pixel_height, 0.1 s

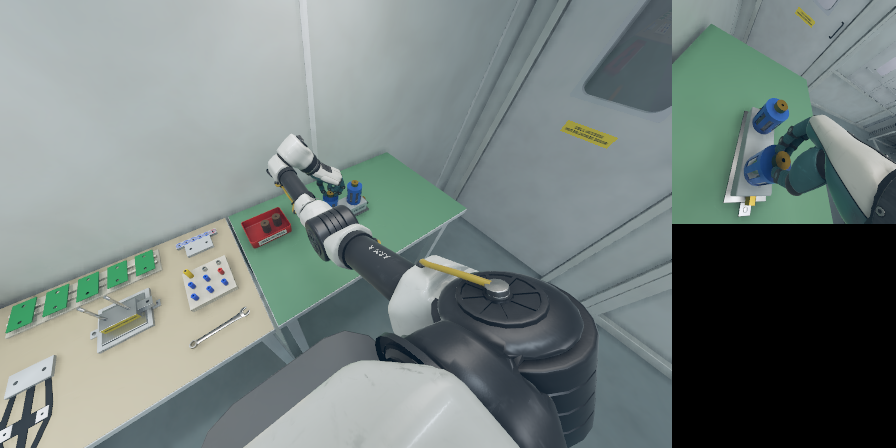R -21 554 609, 0 100 0, 98 0 20, 19, tips 15 29 124, 24 62 125, 6 65 126, -10 43 56, -22 41 51. Base. Head -34 50. Camera 701, 0 77 64, 100 0 0

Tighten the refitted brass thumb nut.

R329192147499504500499t500499500i500501500m499500500r500500500l501499501 B500500500
